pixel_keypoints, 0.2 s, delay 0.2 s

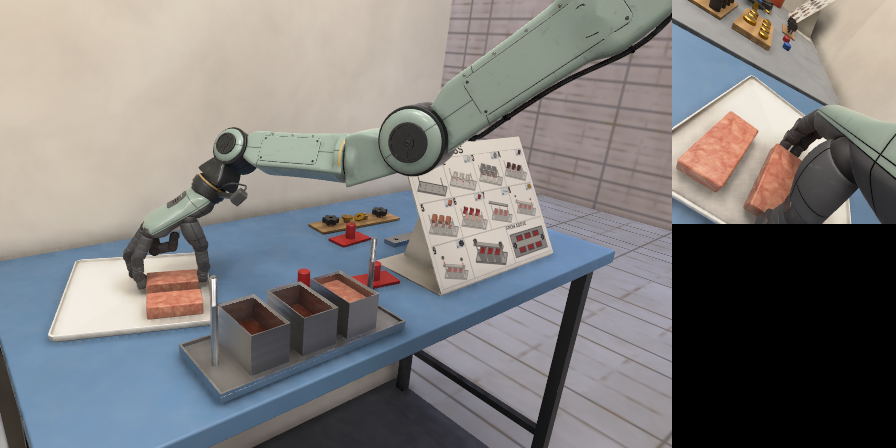R -305 95 928, -8 94 33, -95 3 -32, 86, tips 19 1 149, 31 107 150, 9 107 150, -13 48 76. Base. Camera 448, 6 -94 -33

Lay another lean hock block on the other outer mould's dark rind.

R333479497361568495309573500t500516501i499491500m499491499r500501495 B500500500
